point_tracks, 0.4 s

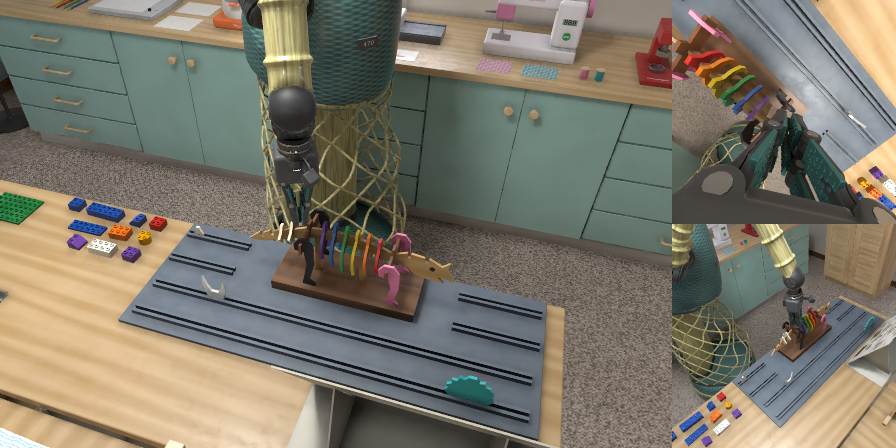R -74 -27 1114, 1 76 66, -99 10 -11, 6. Base. Camera 935, -1 -75 -66
0: (294.7, 159.3, 1.035)
1: (304.5, 208.6, 1.115)
2: (291.7, 209.9, 1.113)
base: (0.000, 0.000, 0.000)

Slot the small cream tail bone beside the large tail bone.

0: (267.2, 148.3, 1.078)
1: (276.6, 197.3, 1.156)
2: (267.2, 196.4, 1.158)
